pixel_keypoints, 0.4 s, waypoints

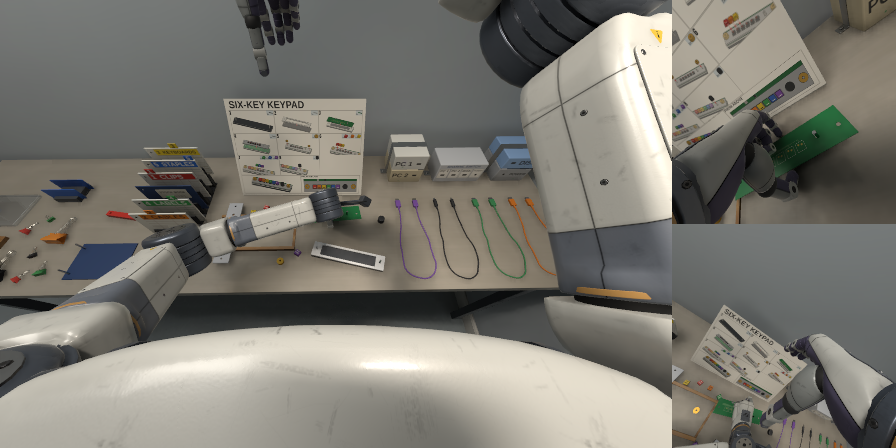R -113 -293 379, 0 53 85, 0 -85 53, 96, tips 15 -12 123, 21 106 124, 4 106 125, -13 107 122, -28 104 102. L -21 -31 754, 0 53 85, 13 84 -52, 39, tips 15 -10 115, 15 -84 116, 7 -44 74, -10 -40 66, -22 -39 60. Base. Head 0 58. Camera 628, 0 -53 -85

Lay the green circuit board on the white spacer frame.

R409106500 L492451503493493509492478497t501489492i501511493m500500500r500500500l500500500 B500500500 E504499
